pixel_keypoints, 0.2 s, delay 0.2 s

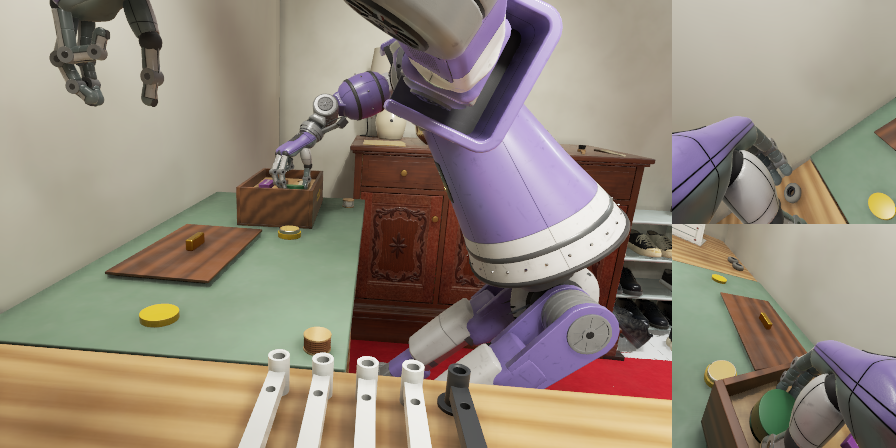R -109 -99 1137, -3 99 13, -81 6 -58, 47, tips 16 14 125, 24 77 126, 6 76 125, -10 43 56. L -234 -140 471, -3 96 27, 99 6 -9, 45, tips 15 -9 125, 21 -71 127, 4 -67 126, -10 -40 66. Base. Camera 1072, 4 -96 -27

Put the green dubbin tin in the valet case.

R457370503466441499448442507t501516498i499492499m500492498r500500500 L267125500306303500252300499t500501500m500500500r500500500
